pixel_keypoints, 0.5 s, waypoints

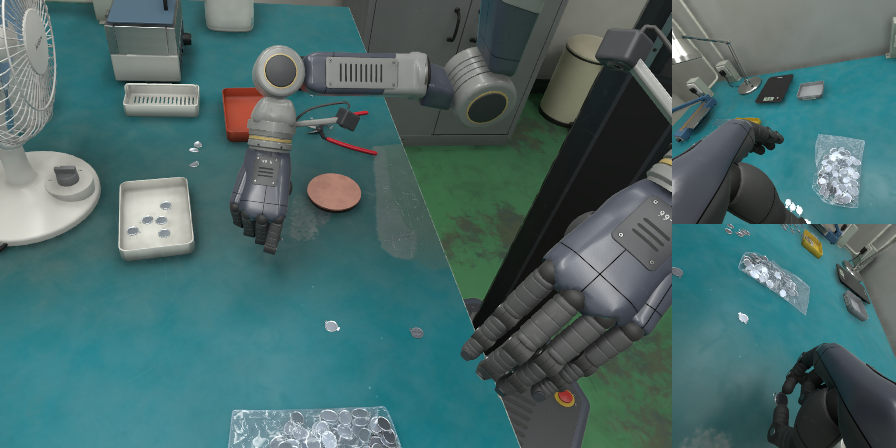R -93 24 774, -11 69 71, -7 71 -70, 5, tips 18 32 107, 19 60 108, 7 45 64, -10 43 57, -22 42 52. L 146 71 422, -31 57 76, 68 -42 60, 96, tips 15 12 123, 21 -106 124, 4 -106 125, -13 -107 122, -28 -104 102. Camera 614, 11 -70 -71

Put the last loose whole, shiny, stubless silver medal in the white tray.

R383397530387484523387498528t500502498i500495498m500500501r500500501l501499501 L788505500
